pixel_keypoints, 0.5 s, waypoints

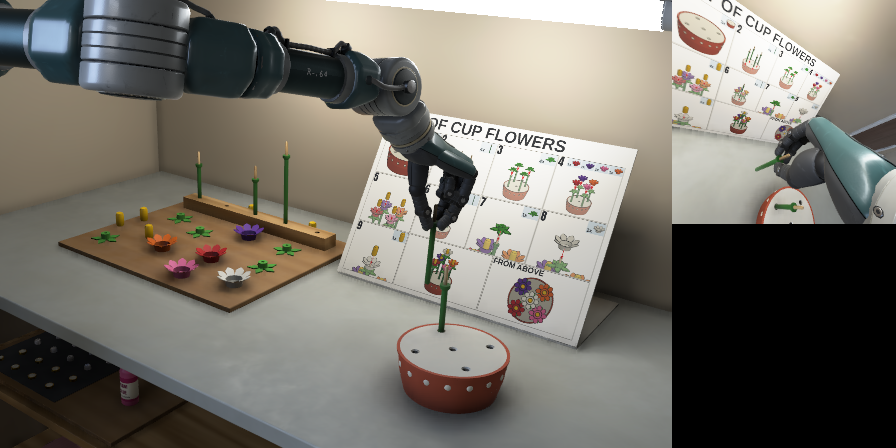R 133 -7 1090, -3 92 38, 87 -16 47, 5, tips 15 38 124, 24 60 125, 6 56 125, -10 43 56, -22 42 51. Base. Camera 543, 3 -94 -34

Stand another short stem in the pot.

R667407386649548393662543392t501509497i498492497m500498499r500499500l501499501
